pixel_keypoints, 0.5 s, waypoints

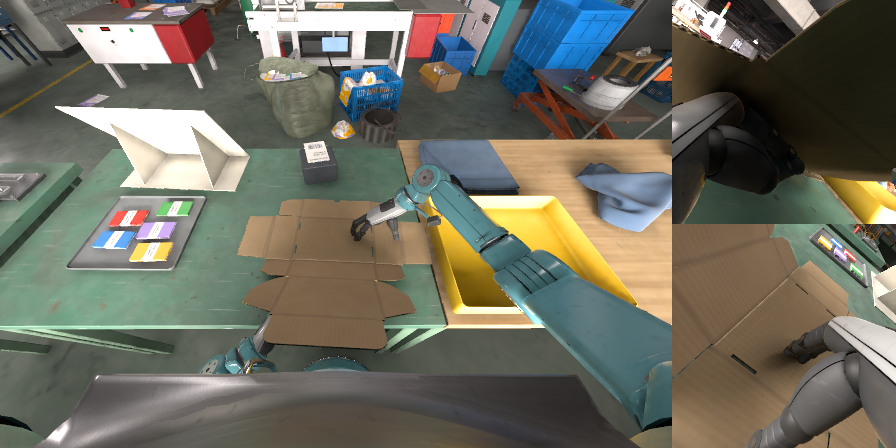R 120 38 662, 0 68 74, -100 -2 2, 96, tips 15 -12 123, 21 106 124, 1 113 124. L -35 197 480, 99 -1 11, 6 92 -39, 0, tips 14 -50 121, 21 -45 123, 8 -52 125. Base. Head 0 54. Camera 1378, 0 -58 -81

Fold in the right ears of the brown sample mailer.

R543478513559521506520521512t500500500i500500500m501493503 L438576592490573620488561621t506472483i497520489m497513493 B500500500 E499500
